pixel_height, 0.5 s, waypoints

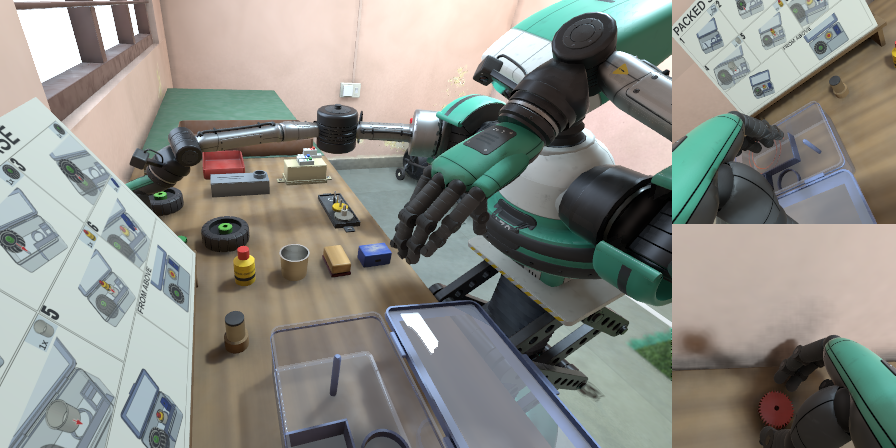R -394 425 600, -7 94 -33, -98 0 20, 44, tips 15 17 125, 24 76 126, 6 76 125, -10 40 66, -21 39 60. L 145 215 347, 1 100 0, 92 -1 39, 96, tips 15 12 123, 21 -106 124, 4 -106 125, -13 -107 122, -28 -104 102. Base. Camera 452, 4 52 85, 100 -8 0

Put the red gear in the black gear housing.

R130238018500500500497t500503500i500497500m500497500r500500500l500500500 L442232237 B500500500
